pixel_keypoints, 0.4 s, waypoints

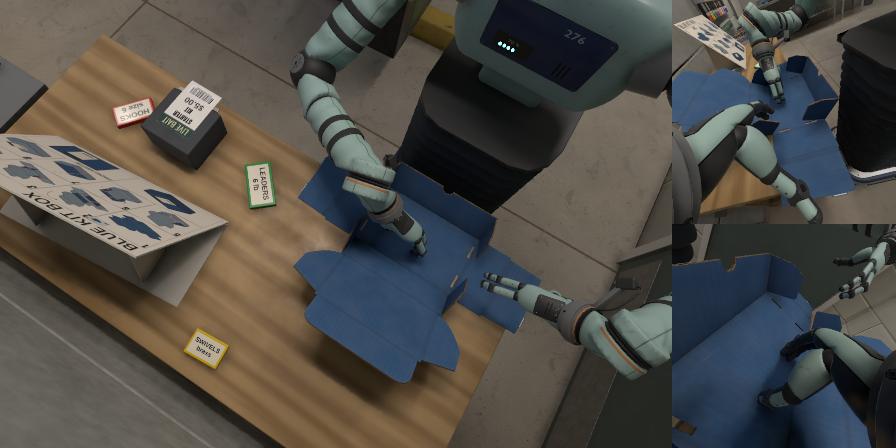R 134 28 896, -3 31 95, 79 59 -16, 57, tips 13 4 104, 17 74 106, 4 73 105. L 335 115 780, 18 -4 98, 95 27 -17, 81, tips 12 31 89, 18 -110 89, 3 -111 91. Base. Camera 1732, 4 -30 -95

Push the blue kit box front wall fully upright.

R574494513546503512579539512t499500500i500499500m500502501 L696670485716609469654602478t500500501i500500500m500500501 B500500500
